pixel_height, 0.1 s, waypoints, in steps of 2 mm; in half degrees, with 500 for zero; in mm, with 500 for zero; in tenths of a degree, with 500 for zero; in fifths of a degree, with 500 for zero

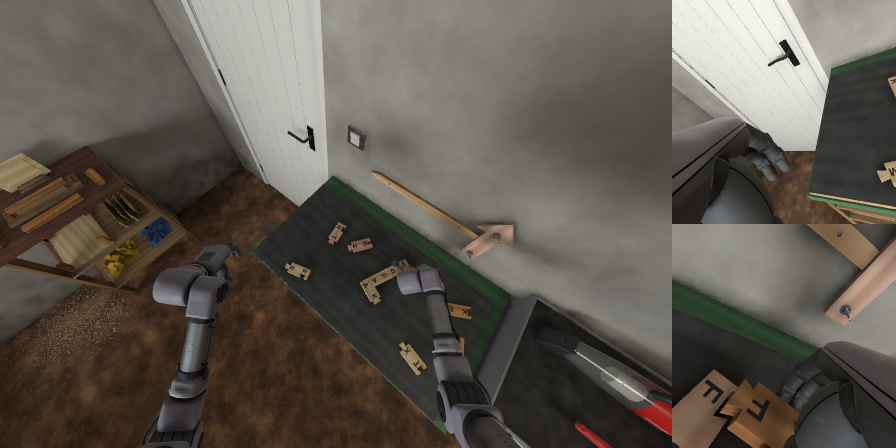R 323 921 224, 0 100 0, 88 0 47, 39, tips 15 19 124, 23 73 125, 5 73 125, -12 43 55, -28 41 51. L -330 695 205, 0 100 0, 0 0 -100, 66, tips 15 -6 124, 24 -87 125, 5 -87 125, -11 -40 66, -27 -38 59. Base. Head 0 63. Camera 1846, 0 89 45, 100 0 0

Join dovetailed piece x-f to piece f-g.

R413276462500500500486t501512498i500495499m500494498r500499501l500499500 L231265575500500501501t500500500i500500500m500500500r500500499l500500500 B500500500 E503500
